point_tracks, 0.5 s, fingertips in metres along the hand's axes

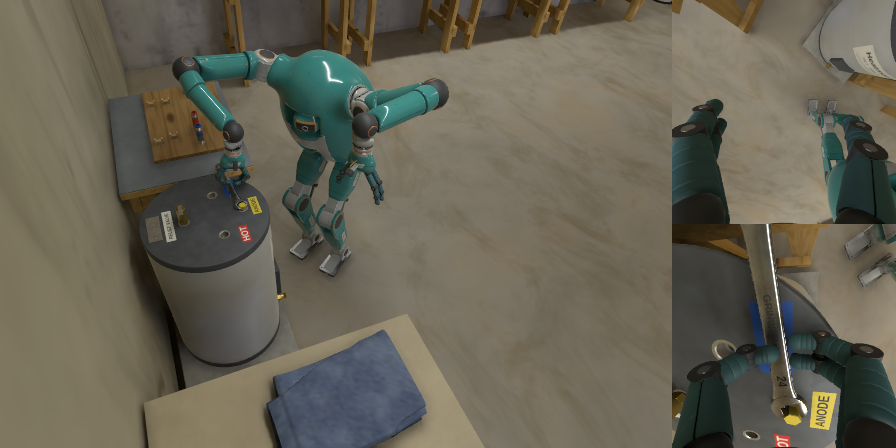R -393 -151 1759, -17 70 69, 91 -15 38, 8, tips 0 -13 127, 12 12 128, -12 13 128. L 71 -110 1443, -3 69 73, -83 -43 37, 126, tips 0 75 145, 12 -74 147, -12 -74 147. Base. Camera 2001, 3 -69 -73
0: (231.9, 158.0, 1.676)
1: (227.8, 183.7, 1.754)
2: (235.2, 182.8, 1.765)
3 thumb: (0.000, -0.013, 0.127)
4 index: (0.012, 0.012, 0.128)
5 middle: (-0.012, 0.013, 0.128)
10: (360.8, 157.4, 1.356)
11: (338.5, 178.7, 1.470)
12: (378.1, 197.4, 1.417)
13 thumb: (0.000, 0.075, 0.145)
14 index: (0.012, -0.074, 0.147)
15 middle: (-0.012, -0.074, 0.147)
base: (0.000, 0.000, 0.000)

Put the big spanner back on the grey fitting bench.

0: (230.0, 157.5, 1.679)
1: (225.9, 183.4, 1.756)
2: (233.5, 182.3, 1.767)
3 thumb: (0.000, -0.014, 0.129)
4 index: (0.012, 0.012, 0.131)
5 middle: (-0.012, 0.012, 0.130)
10: (360.6, 157.4, 1.356)
11: (338.3, 178.7, 1.470)
12: (378.0, 197.4, 1.417)
